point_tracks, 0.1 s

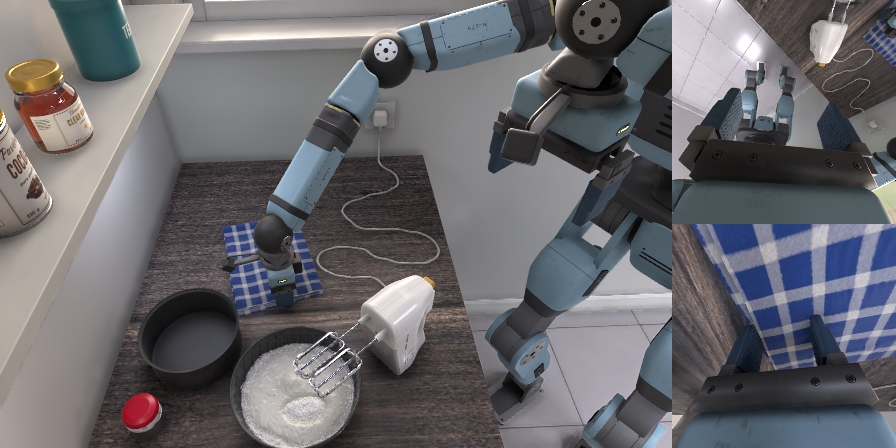R -120 142 1043, 1 70 71, -27 -69 68, 60. L 215 -44 487, 2 72 70, -59 -55 58, 94. Camera 842, -2 -72 -70
0: (275.3, 251.7, 0.957)
1: (284.4, 301.9, 1.016)
2: (277.6, 273.7, 1.070)
10: (584.4, 70.4, 0.404)
11: (499.7, 154.1, 0.521)
12: (594.2, 209.6, 0.454)

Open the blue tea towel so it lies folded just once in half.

0: (280.0, 263.0, 0.936)
1: (289.1, 313.4, 0.995)
2: (281.8, 284.0, 1.049)
10: (583.5, 70.4, 0.404)
11: (499.1, 154.1, 0.521)
12: (593.4, 209.5, 0.454)
